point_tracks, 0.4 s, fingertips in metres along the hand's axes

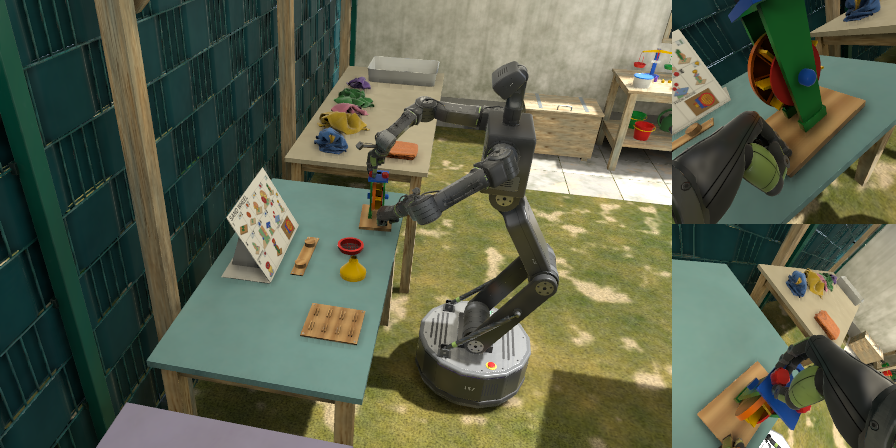R 156 -215 2402, -3 85 52, -19 -52 83, 19, tips 15 30 125, 24 65 125, 6 63 125, -10 43 56, -22 42 51. L 217 0 2428, 1 65 76, 88 35 -31, 0, tips 21 -44 80, 17 -50 125, 6 -44 75, -10 -40 66, -22 -38 60. Base. Camera 1282, 2 -85 -52
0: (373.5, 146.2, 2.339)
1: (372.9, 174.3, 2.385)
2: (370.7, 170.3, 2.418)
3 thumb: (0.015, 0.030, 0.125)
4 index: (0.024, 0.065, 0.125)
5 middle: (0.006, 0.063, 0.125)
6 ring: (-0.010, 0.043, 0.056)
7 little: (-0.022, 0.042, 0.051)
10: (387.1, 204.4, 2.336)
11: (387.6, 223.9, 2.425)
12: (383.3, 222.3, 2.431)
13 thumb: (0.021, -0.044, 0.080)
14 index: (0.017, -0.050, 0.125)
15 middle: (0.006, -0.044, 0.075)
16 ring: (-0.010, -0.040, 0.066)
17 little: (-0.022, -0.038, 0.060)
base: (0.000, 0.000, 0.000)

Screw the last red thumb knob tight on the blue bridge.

0: (373.4, 146.4, 2.340)
1: (373.4, 175.5, 2.379)
2: (370.0, 169.7, 2.426)
3 thumb: (0.015, 0.020, 0.125)
4 index: (0.024, 0.073, 0.125)
5 middle: (0.006, 0.073, 0.125)
6 ring: (-0.010, 0.041, 0.060)
7 little: (-0.022, 0.041, 0.055)
10: (386.8, 207.2, 2.341)
11: (387.6, 226.9, 2.428)
12: (383.3, 225.3, 2.435)
14 index: (0.014, -0.063, 0.127)
15 middle: (0.006, -0.044, 0.074)
16 ring: (-0.010, -0.040, 0.067)
